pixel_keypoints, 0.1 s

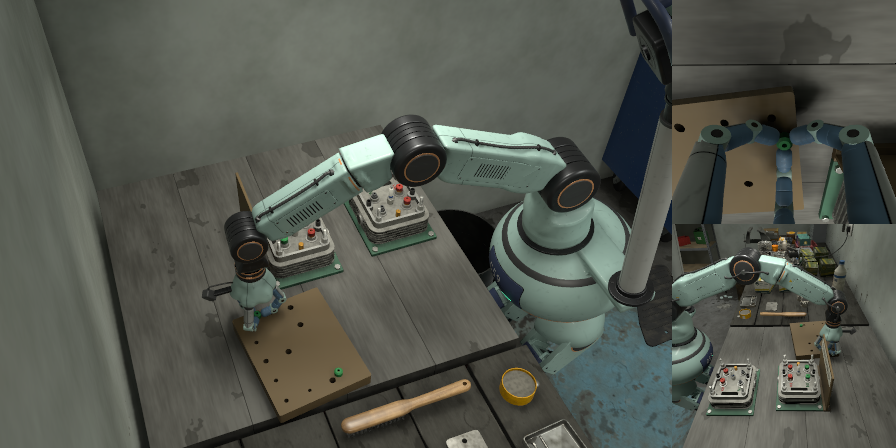R -167 198 1546, 0 69 72, 17 -71 68, 15, tips 0 -15 132, 13 8 132, -14 8 132. Base. Camera 1287, 1 -69 -73

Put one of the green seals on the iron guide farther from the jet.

R416584500419646502423629499t500501500i498498499m502499500 B500500500
